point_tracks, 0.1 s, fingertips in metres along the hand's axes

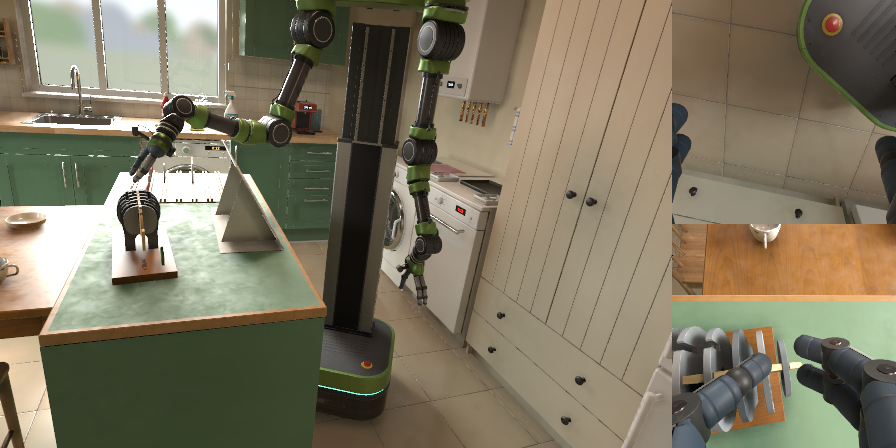R -595 -146 1271, -63 76 16, -35 -47 81, 16, tips 0 -17 146, 12 16 147, -12 16 147. L 297 272 1668, -6 96 26, -40 -26 88, 126, tips 0 75 145, 12 -74 147, -12 -74 147. Base. Camera 1427, 9 -93 -34
0: (159.0, 142.7, 1.252)
1: (136.0, 176.5, 1.256)
2: (136.4, 172.0, 1.286)
3 thumb: (0.000, -0.017, 0.146)
4 index: (0.012, 0.016, 0.147)
5 middle: (-0.012, 0.016, 0.147)
10: (413.7, 263.6, 1.637)
11: (400.5, 285.0, 1.733)
12: (421.3, 300.0, 1.604)
13 thumb: (0.000, 0.075, 0.145)
14 index: (0.012, -0.074, 0.147)
15 middle: (-0.012, -0.074, 0.147)
base: (0.000, 0.000, 0.000)

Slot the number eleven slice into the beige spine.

0: (159.5, 148.1, 1.258)
1: (136.6, 181.7, 1.262)
2: (136.9, 177.1, 1.292)
3 thumb: (0.000, -0.018, 0.146)
10: (413.7, 263.6, 1.637)
11: (400.6, 285.0, 1.733)
12: (421.3, 300.1, 1.604)
